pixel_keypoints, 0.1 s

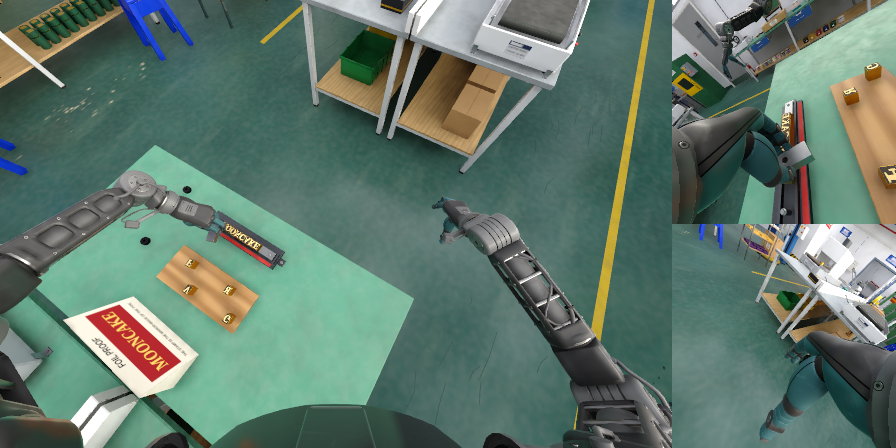R 330 -4 715, 0 36 93, 0 -93 36, 96, tips 15 -12 123, 21 106 124, 4 106 125, -13 107 122. L -394 17 719, 0 38 93, -99 -14 5, 21, tips 15 -29 124, 24 -64 126, 6 -65 125, -10 -43 56. Camera 1565, 0 -36 -93

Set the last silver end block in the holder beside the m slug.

R621472500605523500599472500 L352474508371499504379497511t503483495i499509497m500506498r500500500
